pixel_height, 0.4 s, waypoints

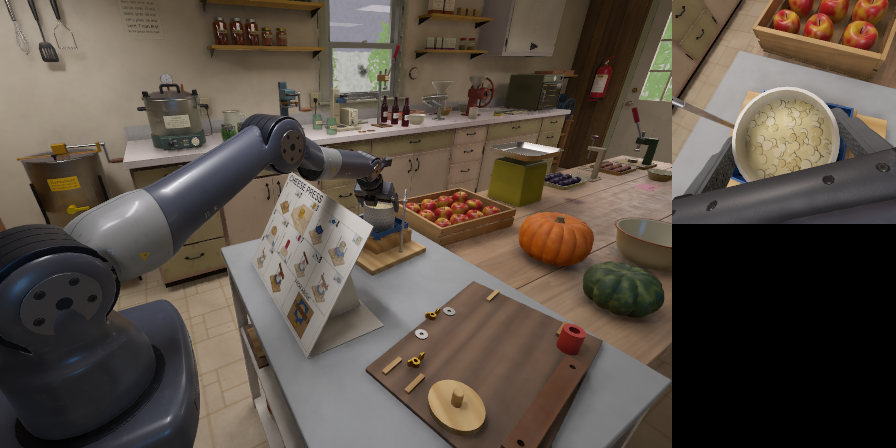R 137 399 962, 28 75 60, 91 0 -42, 102. Base. Camera 541, -1 43 90, 100 1 0

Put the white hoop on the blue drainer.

R378205142500500500508 B500500500
